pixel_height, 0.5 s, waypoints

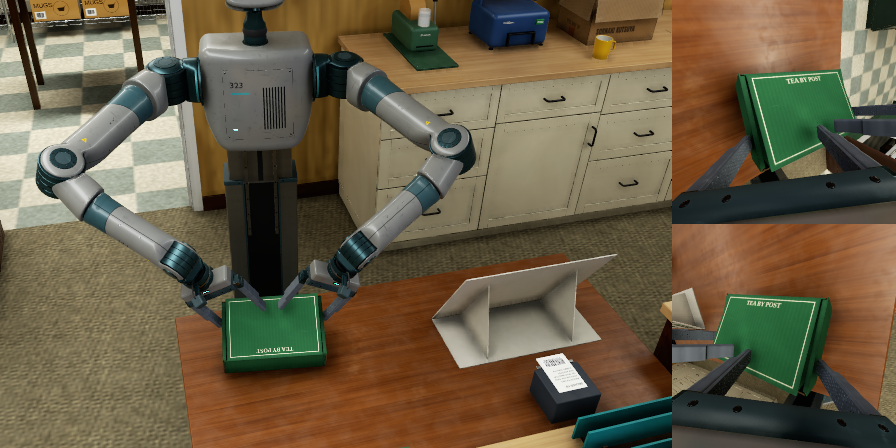R -219 1209 1317, 45 85 26, -88 47 1, 119. L -55 1209 1337, -50 86 14, -86 -47 -21, 120. Base. Camera 1339, 1 58 82, 100 -2 0

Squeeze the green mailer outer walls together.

R241310106469500494499 L301306106468500498499 B500500500
